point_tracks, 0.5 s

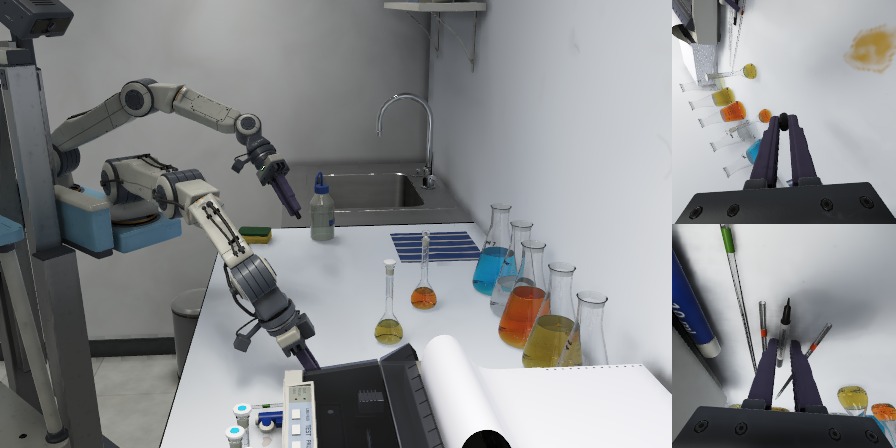R -26 292 1228, 48 81 33, -12 -31 94, 16. L -103 -38 1626, 49 83 -26, -48 51 72, 11. Camera 684, -1 -95 -32
0: (288.5, 331.6, 1.188)
1: (322.1, 386.2, 1.211)
2: (320.1, 375.7, 1.245)
10: (270.1, 168.0, 1.657)
11: (290.3, 210.9, 1.637)
12: (295.7, 204.3, 1.614)

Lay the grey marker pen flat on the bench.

0: (290.4, 318.7, 1.191)
1: (321.7, 372.0, 1.221)
2: (321.0, 366.2, 1.240)
10: (272.8, 172.8, 1.653)
11: (294.0, 214.7, 1.629)
12: (297.6, 210.5, 1.614)
